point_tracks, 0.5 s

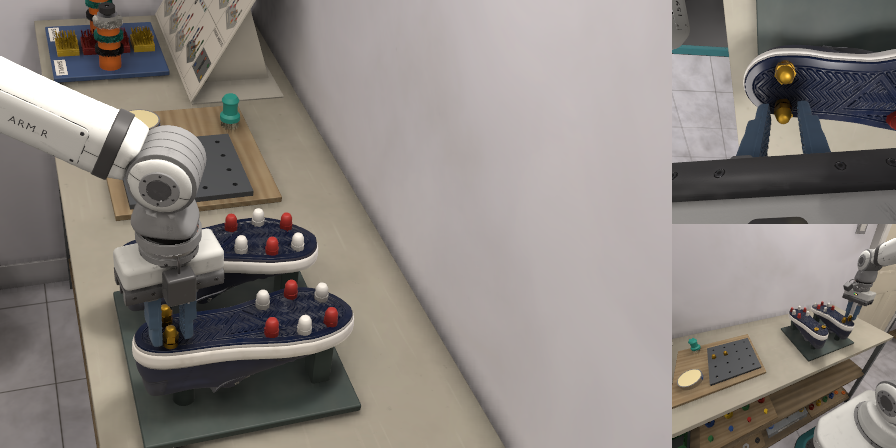R -191 123 1016, -9 80 60, 89 -20 41, 26. Base. Camera 1663, 10 -79 -60
0: (168.0, 248.1, 0.944)
1: (150.8, 333.6, 1.007)
2: (188.9, 323.9, 1.025)
base: (0.000, 0.000, 0.000)

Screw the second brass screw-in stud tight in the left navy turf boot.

0: (167.5, 247.7, 0.944)
1: (152.6, 336.4, 1.003)
2: (186.4, 320.5, 1.029)
